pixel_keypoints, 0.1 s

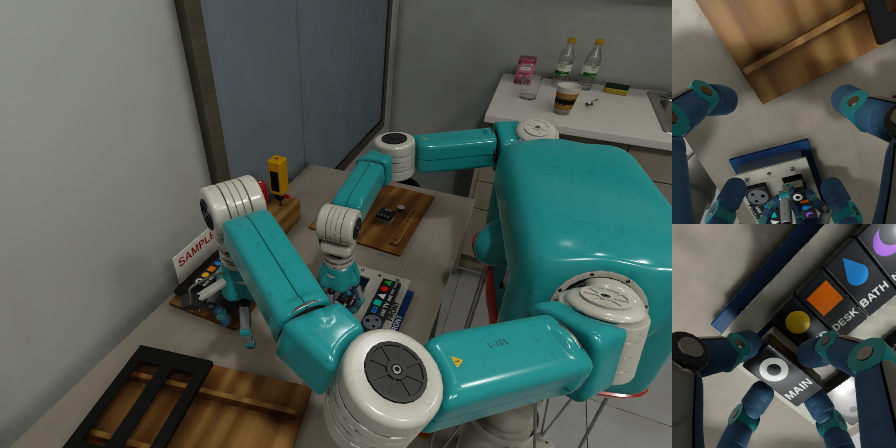R 6 172 892, 0 80 60, 91 25 -33, 41, tips 0 -27 123, 20 0 121, 0 27 123, -19 0 121. L -130 150 664, 1 81 59, -100 3 -3, 76, tips 0 45 123, 44 0 123, 0 -45 123, -44 0 123. Base. Camera 757, 0 -81 -59

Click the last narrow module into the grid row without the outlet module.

R502562507492619503511630509t500505498i499500500m500492498r500500500 L407554500386641500450638500t500499500i500500500m500500500r500500500 B500500500
